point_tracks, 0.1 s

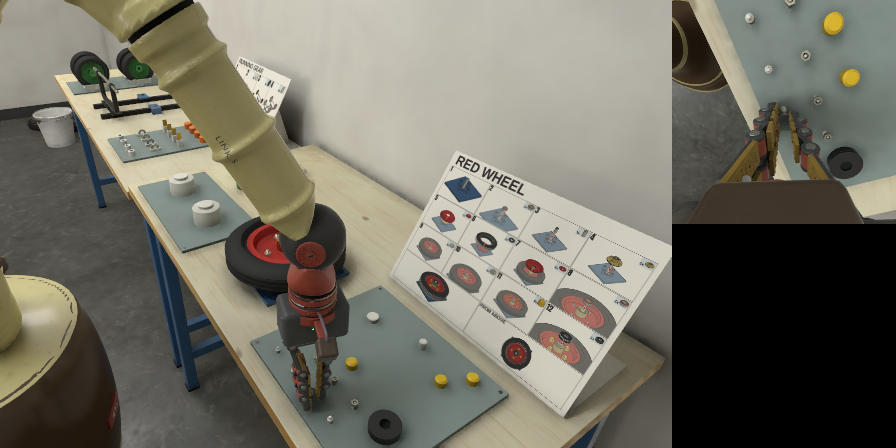R -36 253 712, -3 86 52, 95 -13 27, 13. Base. Camera 612, 3 -86 -52
0: (311.6, 330.3, 0.650)
1: (301.0, 390.5, 0.708)
2: (321.8, 385.6, 0.717)
base: (0.000, 0.000, 0.000)

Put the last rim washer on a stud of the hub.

0: (310.8, 329.4, 0.654)
1: (301.3, 389.0, 0.712)
2: (320.0, 384.6, 0.720)
